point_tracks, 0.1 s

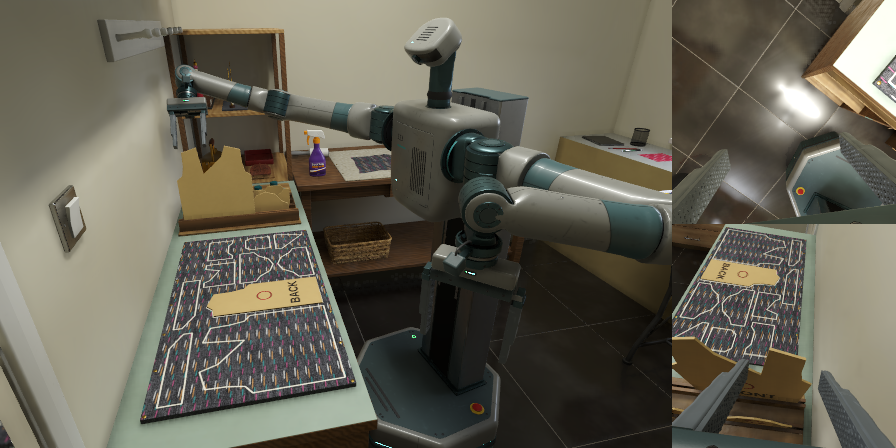R -497 -273 1409, 15 95 -26, -98 10 -18, 82. L 224 204 733, 1 90 44, -85 -23 48, 128. Base. Camera 679, -1 -90 -44
0: (186.9, 111.5, 1.440)
1: (204.4, 141.7, 1.418)
2: (173.0, 143.7, 1.400)
10: (471.1, 281.4, 0.681)
11: (422.2, 323.9, 0.769)
12: (505.7, 354.0, 0.698)
base: (0.000, 0.000, 0.000)

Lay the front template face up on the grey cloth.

0: (187.2, 115.6, 1.436)
1: (204.7, 146.0, 1.414)
2: (173.3, 148.0, 1.396)
10: (471.1, 281.4, 0.681)
11: (422.2, 323.9, 0.769)
12: (505.6, 354.0, 0.698)
